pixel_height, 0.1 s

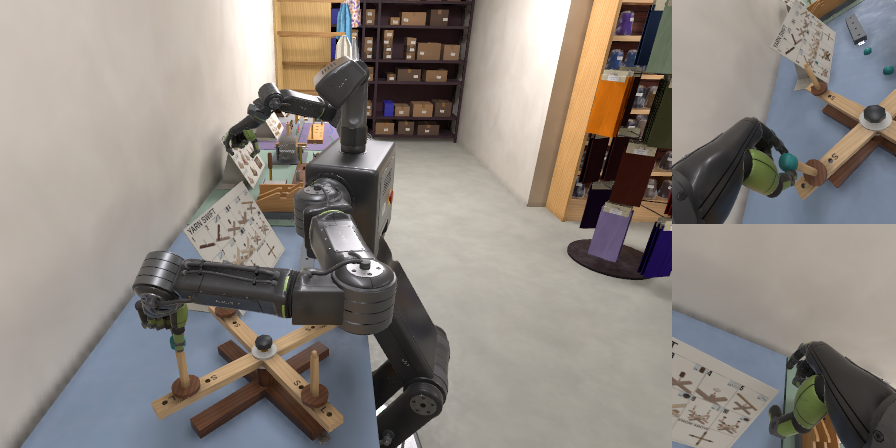R -308 397 1404, -1 100 -1, -96 -1 26, 39, tips 15 10 115, 15 84 115, 6 43 74, -10 41 66, -21 39 60. L -288 532 640, 0 100 1, 49 1 -87, 12, tips 15 -27 124, 15 -64 125, 7 -44 64, -10 -41 58, -22 -41 52. Base. Camera 772, 1 42 91, 100 -1 0

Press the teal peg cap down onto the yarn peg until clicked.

R241154375500500500501t500501499i500500500m500500500l500500500 L176337241500500500488t501489498i501510497m500499499r499499499l500499499 B500500500
